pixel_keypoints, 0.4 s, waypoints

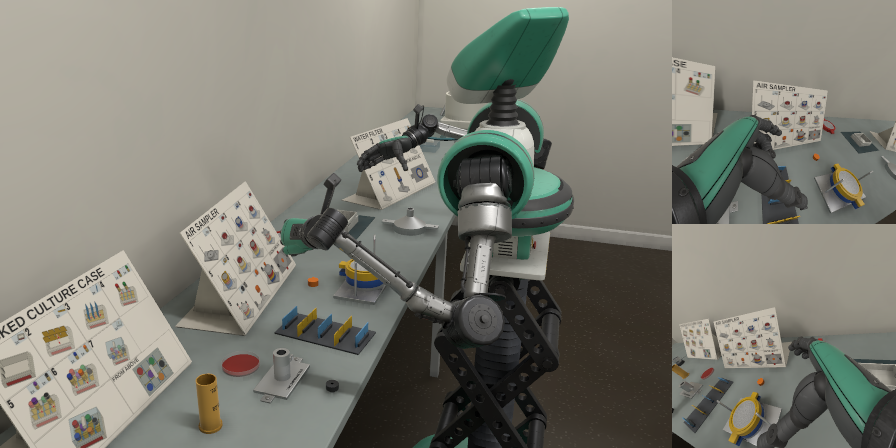R 140 -171 1912, -27 82 -51, -94 -11 31, 96, tips 15 -25 115, 21 119 116, 4 119 118, -13 120 113, -28 116 93. L -56 30 1399, 28 25 93, 94 12 -32, 68, tips 15 9 124, 15 -103 124, 6 -44 74, -10 -40 66, -21 -39 60. Base. Camera 828, -1 -93 -36

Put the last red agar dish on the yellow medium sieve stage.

R552417518562464519527459519t500500500i500501500m500501500r500500500l500500500 L456566528493585525456576526t499500500i500499500m500500500r500500500l500500500 B500500500
